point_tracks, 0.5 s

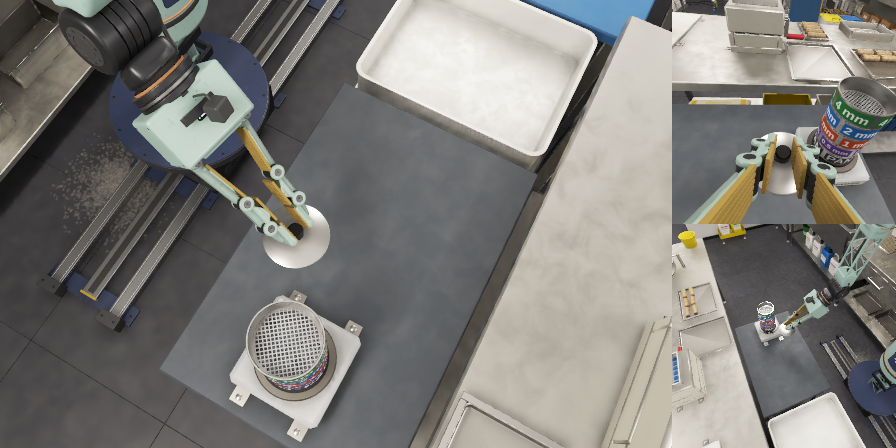R -66 -2 819, 57 68 47, -64 72 -26, 23. Camera 983, 0 -35 -94
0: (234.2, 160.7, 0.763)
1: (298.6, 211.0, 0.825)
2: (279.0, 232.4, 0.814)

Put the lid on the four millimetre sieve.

0: (217.3, 171.0, 0.646)
1: (289.4, 234.9, 0.704)
2: (271.1, 253.3, 0.696)
